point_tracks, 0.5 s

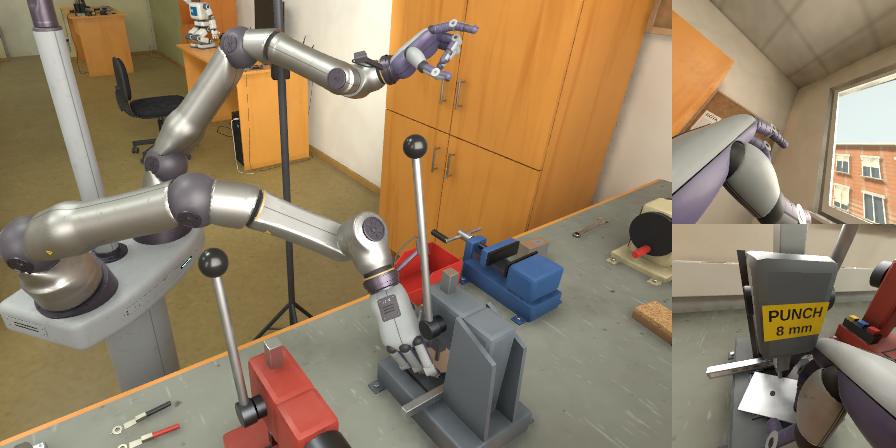R 165 240 840, 49 73 47, -3 56 -83, 34, tips 17 13 127, 26 90 128, 6 36 98, -11 31 88. L 248 -344 953, 69 42 -60, -53 85 -2, 54, tips 17 1 137, 27 -103 138, 6 -36 98, -11 -31 88. Camera 677, 1 -87 -50
0: (398.9, 314.1, 0.783)
1: (425.4, 345.7, 0.863)
2: (429.3, 369.7, 0.818)
3: (0.017, 0.013, 0.127)
4: (0.026, 0.090, 0.128)
5: (0.006, 0.036, 0.098)
6: (-0.011, 0.031, 0.088)
10: (411.3, 41.7, 1.024)
11: (448.1, 68.0, 0.952)
12: (467.4, 37.5, 0.954)
13: (0.017, 0.001, 0.137)
14: (0.027, -0.103, 0.138)
15: (0.006, -0.036, 0.098)
16: (-0.011, -0.031, 0.088)

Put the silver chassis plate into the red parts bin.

0: (398.6, 317.1, 0.787)
1: (425.0, 348.1, 0.867)
2: (429.0, 372.5, 0.821)
3: (0.017, 0.012, 0.127)
4: (0.026, 0.089, 0.128)
5: (0.005, 0.037, 0.098)
10: (411.4, 41.7, 1.025)
11: (448.1, 68.1, 0.952)
12: (467.4, 37.4, 0.954)
13: (0.016, 0.000, 0.137)
15: (0.005, -0.035, 0.098)
16: (-0.011, -0.031, 0.087)
